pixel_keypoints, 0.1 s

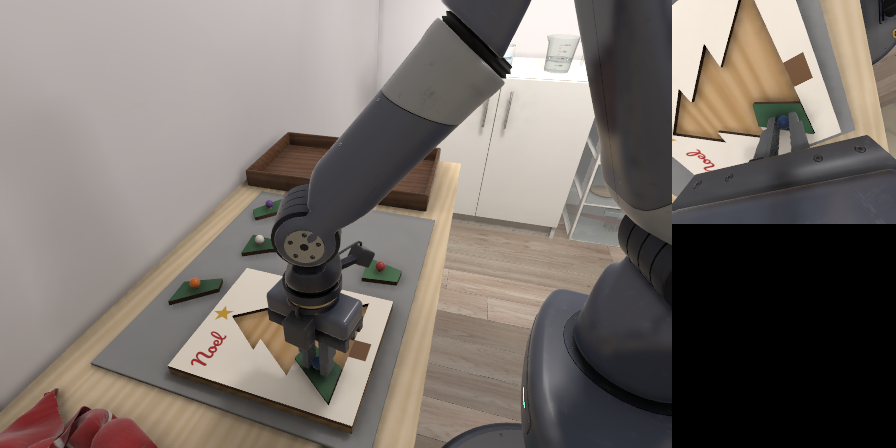R -25 186 559, 2 83 56, 87 26 -41, 17. Base. Camera 511, -2 -83 -56

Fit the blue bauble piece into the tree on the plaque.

R477607500465691506499714494 B500500500
